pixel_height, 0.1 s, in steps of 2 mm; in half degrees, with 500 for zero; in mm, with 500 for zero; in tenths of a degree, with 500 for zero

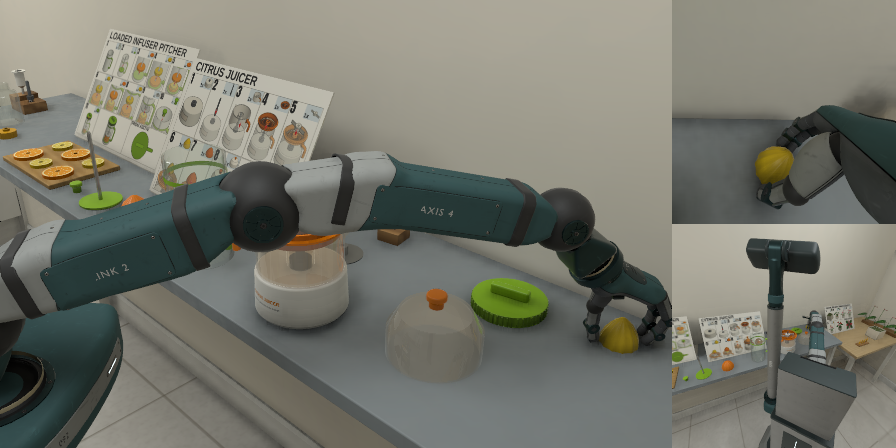R 391 530 736, 6 99 15, 100 -5 -3, 54, tips 15 11 125, 23 80 125, 6 79 125. Base. Camera 1398, 0 44 90, 100 1 0

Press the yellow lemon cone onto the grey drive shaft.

R620332434500500500492t500504500i500495500m500495500 B500500500
